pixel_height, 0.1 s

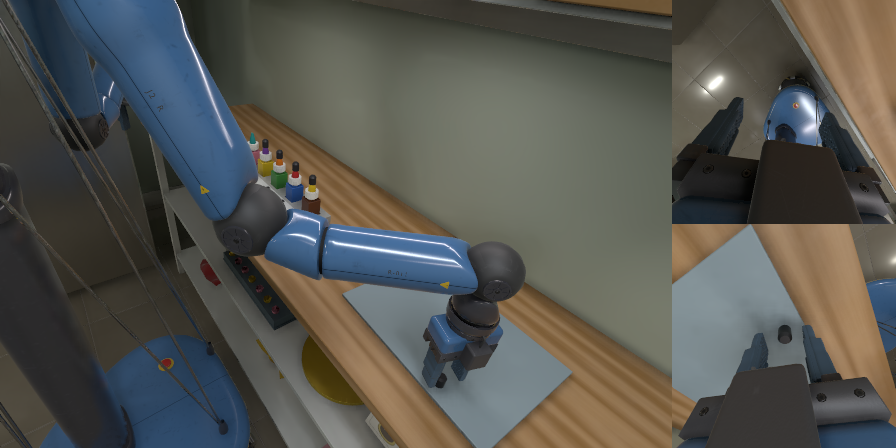R 226 514 337, 0 100 0, -96 0 -27, 44. L -541 439 1041, 0 100 4, 98 1 -19, 94. Base. Camera 555, 6 57 82, 100 -10 0

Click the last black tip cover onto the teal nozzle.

R441376027500500500490 L141127116 B500500500
